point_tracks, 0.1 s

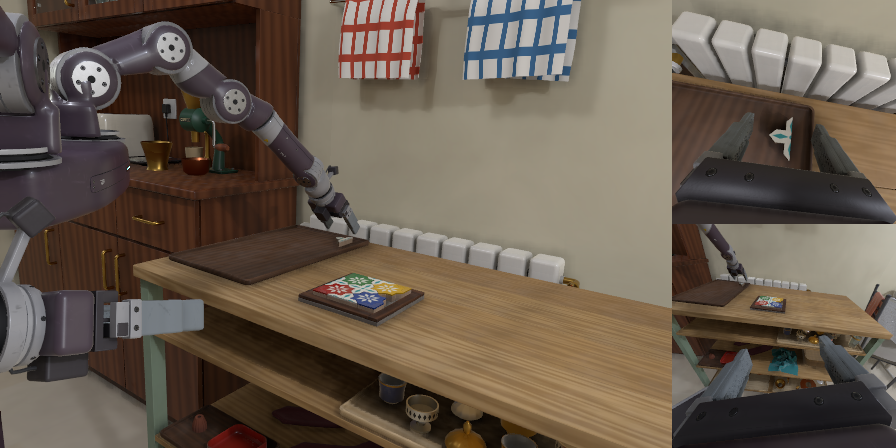R -182 94 505, 54 10 83, 84 -13 -53, 94. L 16 3 1406, 38 60 70, 80 16 -57, 81. Base. Camera 1120, 4 -97 -22
0: (28.9, 323.4, 0.405)
1: (119.8, 317.8, 0.535)
2: (193.4, 314.1, 0.474)
10: (323.8, 196.9, 1.321)
11: (355.6, 227.2, 1.377)
12: (326.3, 221.3, 1.434)
base: (0.000, 0.000, 0.000)

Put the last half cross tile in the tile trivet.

0: (29.2, 323.7, 0.405)
1: (120.1, 317.9, 0.535)
2: (193.7, 314.3, 0.474)
10: (324.1, 197.3, 1.321)
11: (355.8, 227.6, 1.377)
12: (326.5, 221.7, 1.434)
